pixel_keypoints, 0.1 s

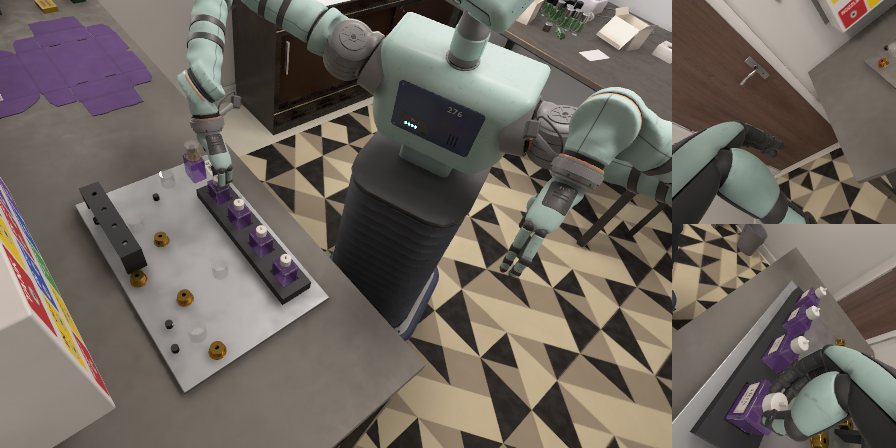R -257 -98 931, -30 53 79, 46 81 -37, 14, tips 12 26 105, 20 52 105, 5 52 105. L 270 31 635, -14 62 77, 49 -63 60, 81, tips 13 10 103, 18 -89 104, 3 -90 105. Base. Camera 784, 14 -62 -77

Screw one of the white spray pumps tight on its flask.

R383380492382427497382438500t502513496i499494498m500494498 L722448500 B500500500
